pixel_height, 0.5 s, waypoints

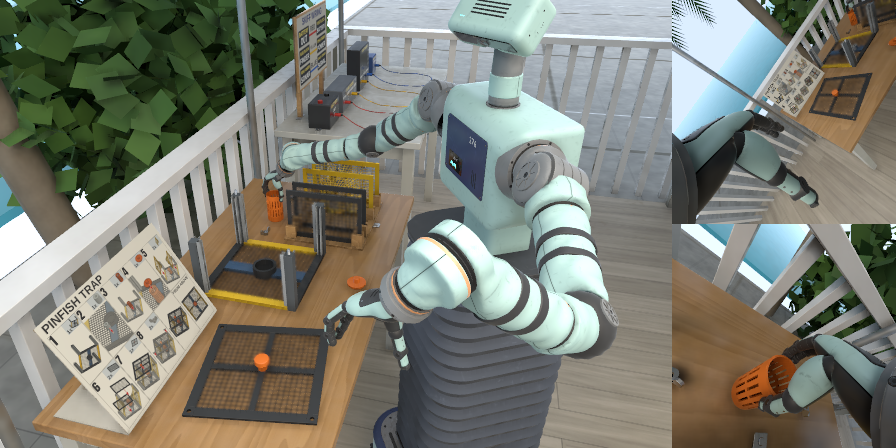R -230 889 1672, 0 100 0, -76 0 65, 52, tips 13 7 105, 20 71 105, 5 72 105. L 35 503 522, 0 100 0, 85 0 -52, 81, tips 13 10 103, 18 -89 104, 3 -90 105. Base. Camera 972, -1 52 86, 100 2 0

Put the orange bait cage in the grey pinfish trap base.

R273191099500499500481t501523497i499487499m500487498 L368348468500500500500 B500500501
